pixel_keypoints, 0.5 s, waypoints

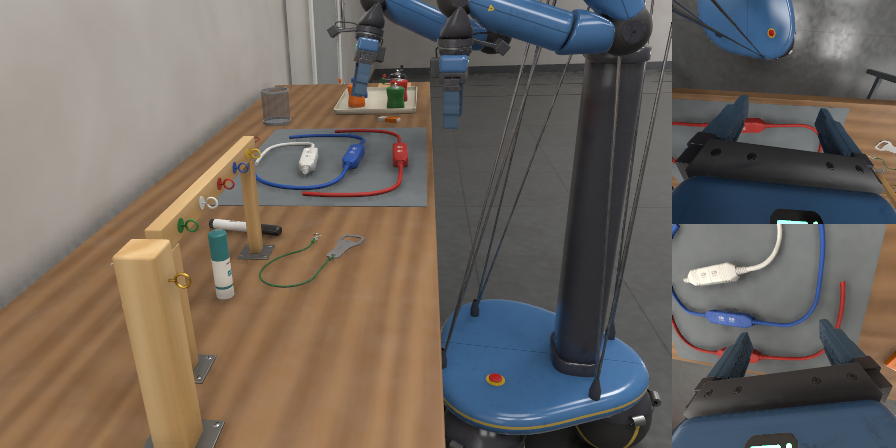R 56 -330 1470, -18 97 17, -3 -18 98, 94. L 234 -216 1187, 5 92 40, -26 39 -88, 94. Base. Camera 409, -5 -92 -40

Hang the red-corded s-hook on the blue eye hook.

R530260514 L616287518 B500500500
